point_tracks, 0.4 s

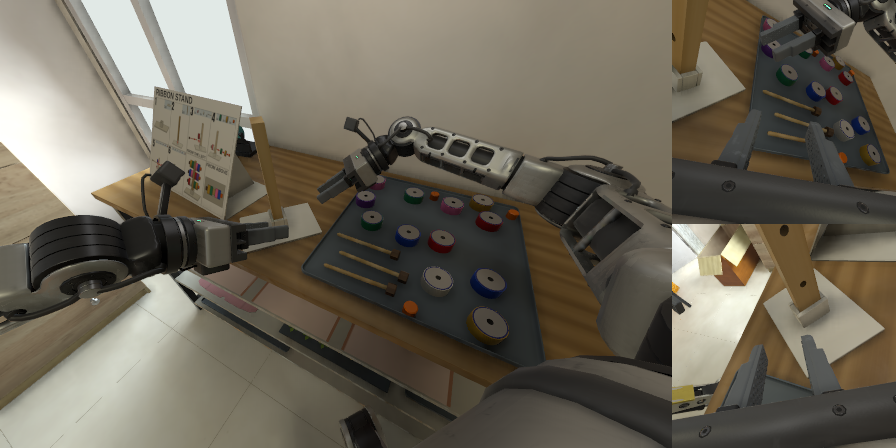R -29 -70 513, -82 51 28, -4 -52 85, 35. L -109 10 375, 64 -9 77, 77 10 -63, 46. Base. Head -23 42. Camera 415, 0 -74 -67
0: (367.3, 161.8, 0.480)
1: (322.3, 197.4, 0.489)
2: (322.6, 187.6, 0.536)
10: (188.1, 240.1, 0.283)
11: (282.0, 231.6, 0.354)
12: (258.8, 226.9, 0.395)
base: (0.000, 0.000, 0.000)
head: (-0.399, 0.731)

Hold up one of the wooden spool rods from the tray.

0: (376.6, 167.1, 0.456)
1: (337.2, 211.0, 0.490)
2: (340.2, 200.2, 0.536)
10: (223.8, 238.4, 0.297)
11: (307.7, 220.7, 0.362)
12: (284.2, 222.8, 0.406)
